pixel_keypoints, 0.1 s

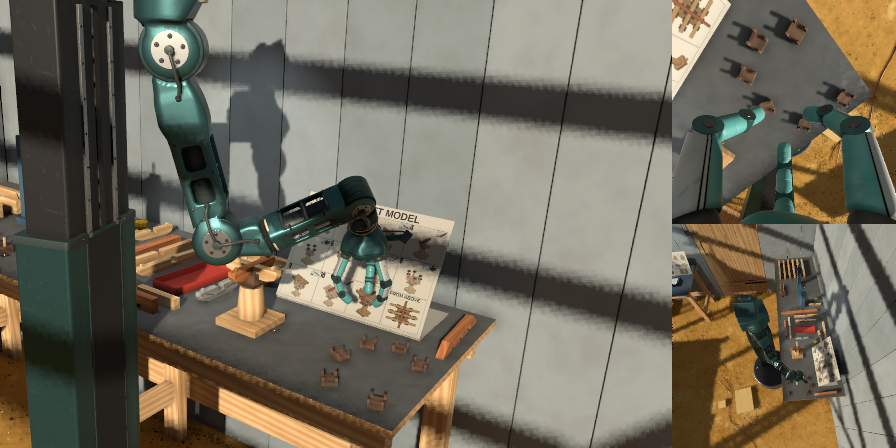R 59 147 1340, 1 95 32, -28 31 -91, 53, tips 0 -35 153, 30 17 153, -30 17 152. Base. Camera 696, 7 -96 -29

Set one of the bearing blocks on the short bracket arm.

R514545529514611529511635524t500499500i501501500m498500500
